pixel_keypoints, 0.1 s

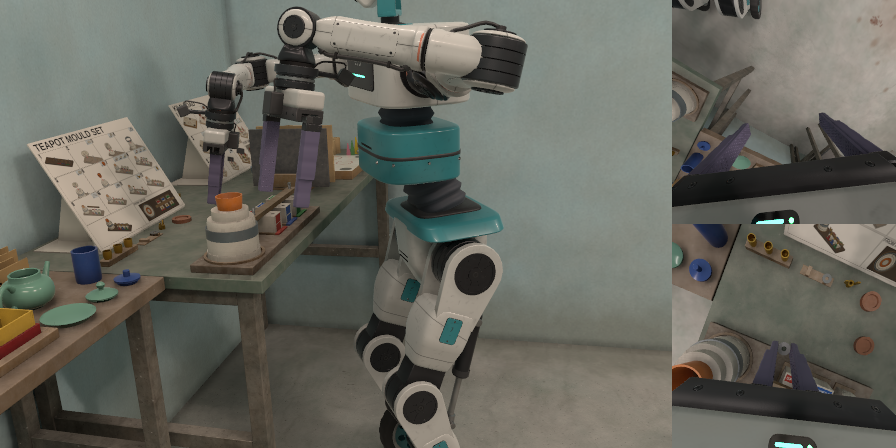R -286 -63 1593, -13 95 28, 1 -28 96, 22. L -87 -53 1111, -12 97 18, 49 22 -85, 128. Base. Camera 496, -6 -96 -29

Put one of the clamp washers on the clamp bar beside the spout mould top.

R403380491399457498400454485 L455341500 B500500500
